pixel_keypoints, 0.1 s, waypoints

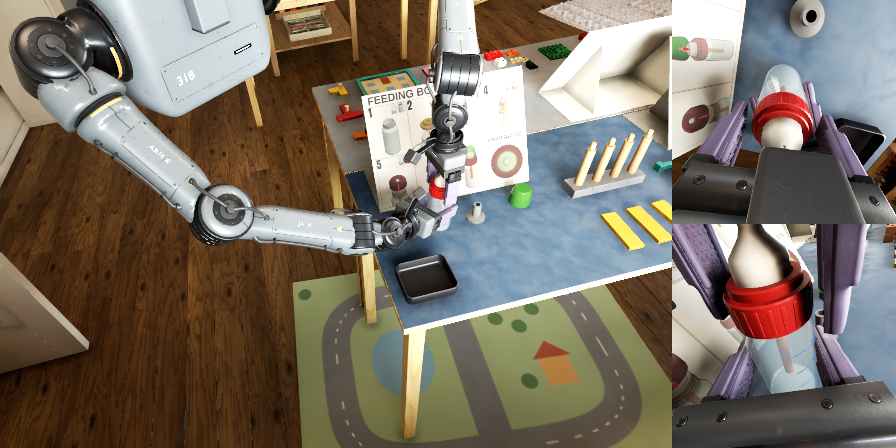R 256 -48 1082, 72 -35 60, 68 48 -55, 59. L 248 -84 1038, 9 69 72, 30 67 -68, 76. Base. Camera 1592, -9 -69 -72

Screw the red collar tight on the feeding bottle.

R573494499592460497615480501 L608384500612464503595429498 B500500500
